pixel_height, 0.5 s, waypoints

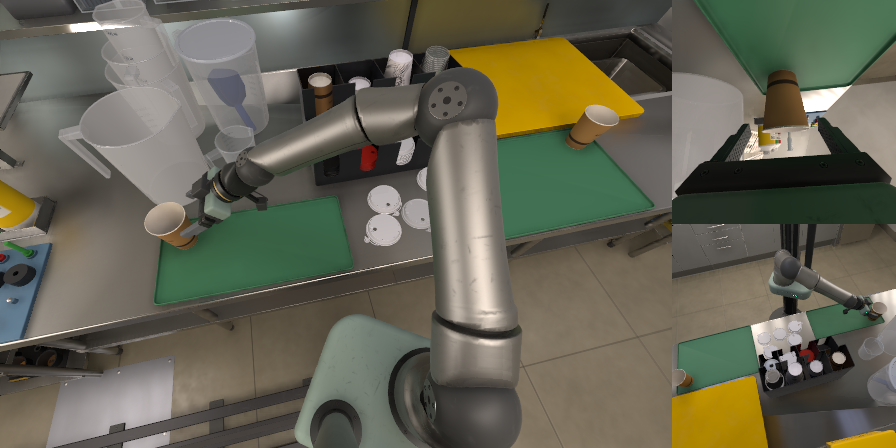R -336 553 345, -81 57 -12, 15 0 -99, 96. Base. Head 20 60. Camera 672, 0 87 50, 100 0 0

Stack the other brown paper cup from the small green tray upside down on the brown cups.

R181219096500500500514 B500500500
